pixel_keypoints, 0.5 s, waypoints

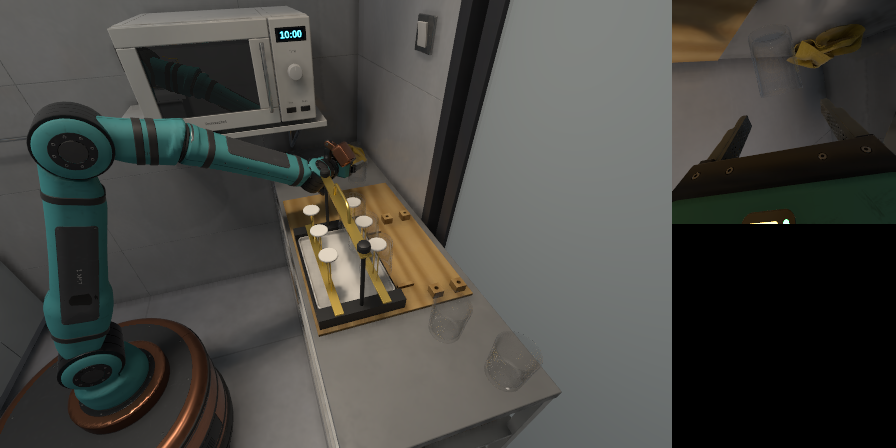R 42 -226 1106, 49 -36 79, -87 -29 40, 97. Base. Camera 1420, -3 -78 -63

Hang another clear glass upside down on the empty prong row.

R505418567533413562506403560 B500500500
